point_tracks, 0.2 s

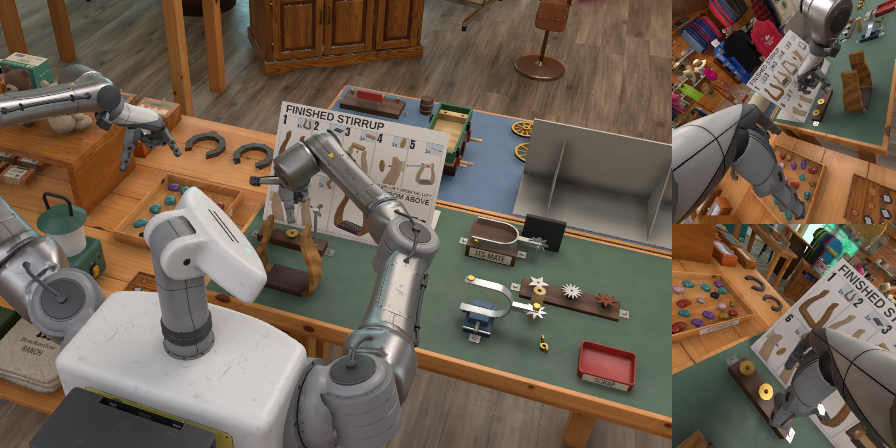R -107 -29 1745, -2 78 63, 0 -63 78, 24, tips 15 23 122, 17 79 123, 7 47 81, -11 44 71. L -407 -142 1633, -3 77 63, -84 33 -43, 73, tips 9 10 133, 16 -112 134, 7 -47 81, -11 -43 73. Base. Camera 1183, 3 -78 -63
0: (289.0, 168.8, 1.670)
1: (289.3, 216.6, 1.728)
2: (290.1, 205.1, 1.762)
3: (0.015, 0.023, 0.122)
4: (0.017, 0.079, 0.123)
5: (0.007, 0.047, 0.081)
6: (-0.011, 0.044, 0.071)
10: (142.8, 111.4, 1.557)
11: (130.0, 164.9, 1.613)
12: (170.2, 152.6, 1.653)
13: (0.009, 0.010, 0.133)
14: (0.016, -0.112, 0.134)
15: (0.007, -0.047, 0.081)
16: (-0.011, -0.043, 0.073)
base: (0.000, 0.000, 0.000)

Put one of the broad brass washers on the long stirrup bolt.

0: (289.7, 175.0, 1.683)
1: (290.0, 222.2, 1.741)
2: (290.8, 210.6, 1.775)
3: (0.015, 0.022, 0.122)
10: (142.8, 111.4, 1.557)
11: (129.9, 164.9, 1.613)
12: (170.2, 152.6, 1.653)
14: (0.016, -0.113, 0.134)
15: (0.007, -0.047, 0.080)
16: (-0.011, -0.044, 0.072)
